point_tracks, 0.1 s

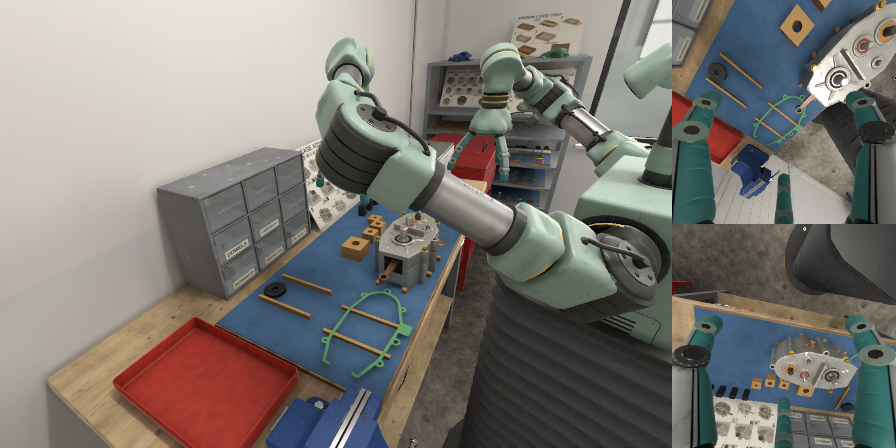R 388 -150 836, 6 88 47, -75 35 -56, 142, tips 0 -82 147, 71 41 147, -71 41 147. L 41 -89 709, 6 88 47, 75 -35 56, 142, tips 0 82 147, 71 -41 147, -71 -41 147. Base. Camera 567, -6 -88 -47
0: (490.7, 118.5, 0.779)
1: (497.3, 158.5, 0.881)
2: (466.7, 174.0, 0.791)
3: (0.000, -0.082, 0.147)
4: (0.071, 0.041, 0.147)
5: (-0.071, 0.041, 0.147)
10: (351.6, 128.2, 0.652)
11: (378.1, 173.5, 0.754)
12: (325.7, 194.2, 0.663)
13: (0.000, 0.082, 0.147)
14: (0.071, -0.041, 0.147)
15: (-0.071, -0.041, 0.147)
base: (0.000, 0.000, 0.000)

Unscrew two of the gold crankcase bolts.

0: (490.9, 118.5, 0.780)
1: (497.5, 158.5, 0.882)
2: (466.9, 173.8, 0.792)
10: (352.2, 127.9, 0.653)
11: (378.5, 173.2, 0.755)
12: (326.1, 193.8, 0.664)
base: (0.003, 0.032, -0.048)
